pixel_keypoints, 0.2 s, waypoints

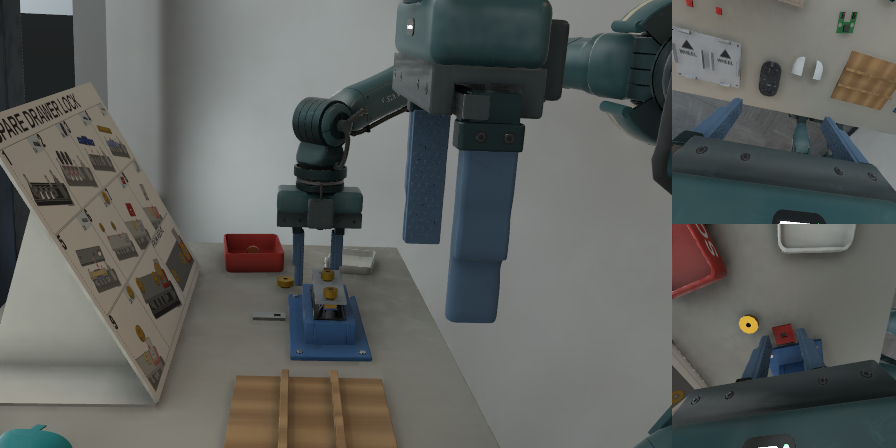R -27 70 1065, -4 97 25, 100 2 8, 37. L 53 14 387, -5 97 25, -7 -25 97, 110. Base. Camera 360, 5 -97 -25

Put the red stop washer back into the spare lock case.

R483455502459583502500584502 L628164500 B500500500
